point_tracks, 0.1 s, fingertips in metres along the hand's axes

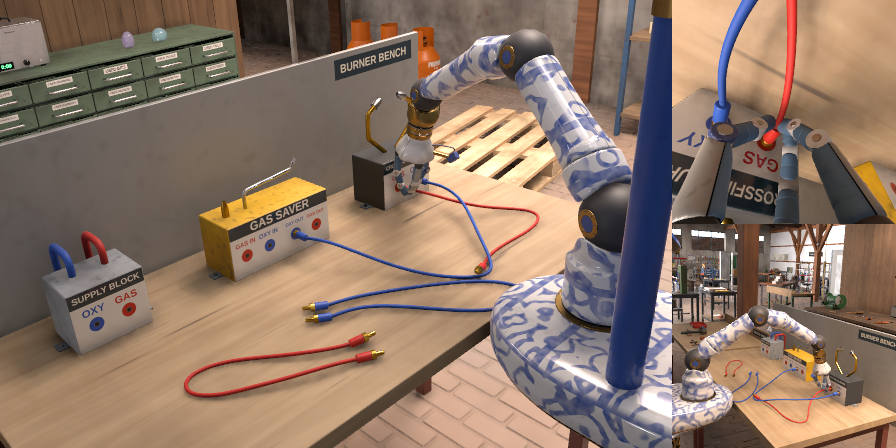R 175 -86 1697, -11 81 58, -76 31 -57, 5, tips 0 -19 146, 3 -2 147, 2 8 147. Base. Camera 743, -6 -89 -44
0: (415.6, 144.5, 1.627)
1: (410.5, 186.1, 1.704)
2: (403.3, 189.0, 1.690)
3 thumb: (0.000, -0.019, 0.146)
4 index: (0.003, -0.002, 0.147)
5 middle: (0.002, 0.008, 0.147)
base: (0.000, 0.000, 0.000)

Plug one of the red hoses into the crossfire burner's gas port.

0: (412.3, 143.7, 1.632)
1: (409.9, 183.8, 1.715)
2: (396.6, 189.0, 1.689)
3 thumb: (0.000, 0.003, 0.135)
4 index: (-0.026, -0.015, 0.122)
5 middle: (0.026, -0.015, 0.123)
